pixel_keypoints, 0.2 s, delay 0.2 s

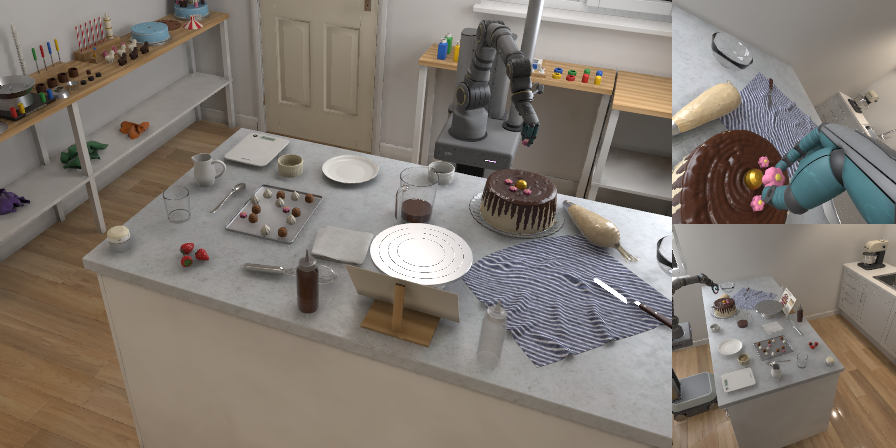R 582 -254 1991, -1 82 57, 20 56 -81, 11, tips 12 22 105, 13 54 106, 6 37 54. Base. Camera 1162, 1 -82 -57

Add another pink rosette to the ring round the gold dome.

R699326497689378495693383499t500507499i501493498m500500501
